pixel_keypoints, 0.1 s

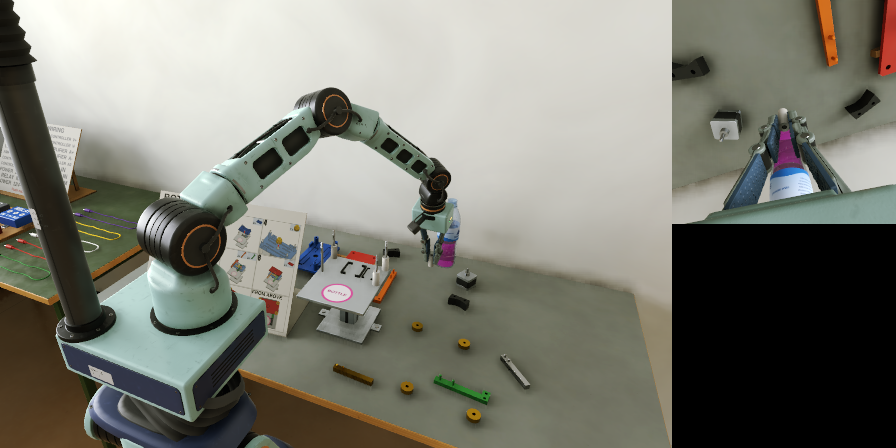R 273 90 1285, 12 75 65, -87 -24 44, 14. Base. Camera 743, 0 -89 -46

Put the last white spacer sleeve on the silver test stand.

R583480478586530482577527477 B500500500
